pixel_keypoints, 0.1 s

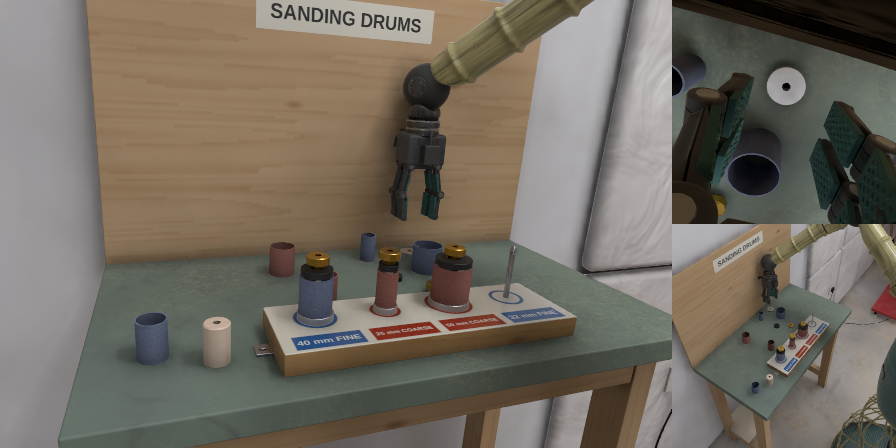R 155 -30 966, -5 96 26, 95 -3 31, 54. Camera 1180, 5 -96 -27

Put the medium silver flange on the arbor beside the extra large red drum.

R582396509559487509592485511
